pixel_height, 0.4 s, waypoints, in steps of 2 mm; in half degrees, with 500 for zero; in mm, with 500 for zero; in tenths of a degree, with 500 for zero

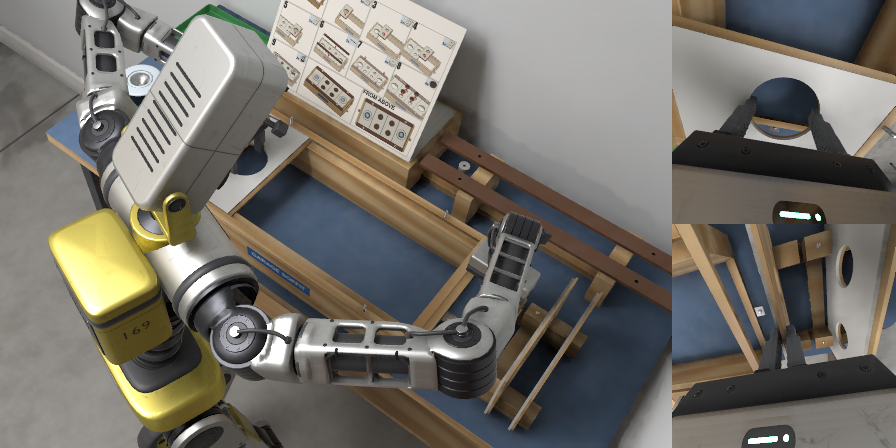R 319 1213 709, -2 100 1, 79 2 -61, 9. L -146 1259 1067, 0 100 0, -61 0 -79, 73. Base. Camera 2208, 3 81 58, 100 -3 0

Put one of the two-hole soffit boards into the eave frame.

R495286520500500500491 L245157476499499500486 B500500500
